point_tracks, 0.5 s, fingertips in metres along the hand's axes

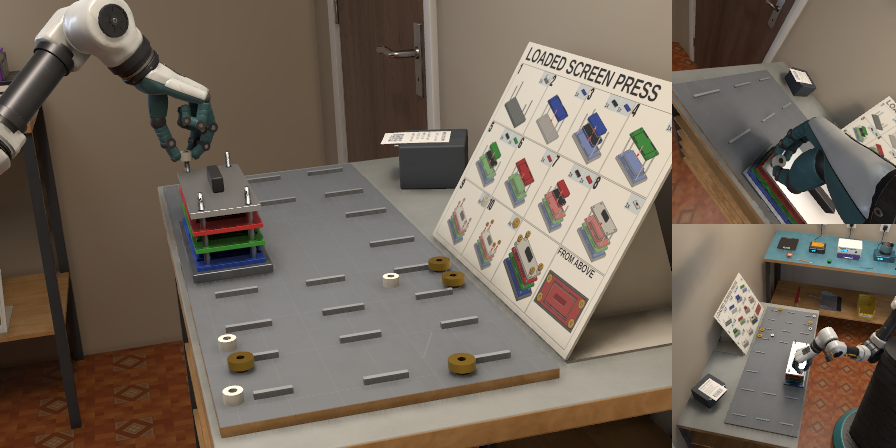R -220 -107 1403, 7 95 32, 83 -23 50, 12, tips 15 33 124, 24 60 125, 7 60 125, -10 42 56, -22 41 51. Base. Camera 1327, -7 -95 -32
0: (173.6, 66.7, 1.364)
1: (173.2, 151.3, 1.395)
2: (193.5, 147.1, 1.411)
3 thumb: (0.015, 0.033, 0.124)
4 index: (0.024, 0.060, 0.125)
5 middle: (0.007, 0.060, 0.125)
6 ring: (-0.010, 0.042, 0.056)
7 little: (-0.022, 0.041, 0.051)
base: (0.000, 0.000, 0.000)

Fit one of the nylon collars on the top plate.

0: (174.4, 74.8, 1.368)
1: (177.9, 158.1, 1.401)
2: (190.5, 155.5, 1.411)
3 thumb: (0.016, 0.044, 0.120)
4 index: (0.023, 0.054, 0.124)
5 middle: (0.006, 0.055, 0.122)
7 little: (-0.021, 0.041, 0.051)
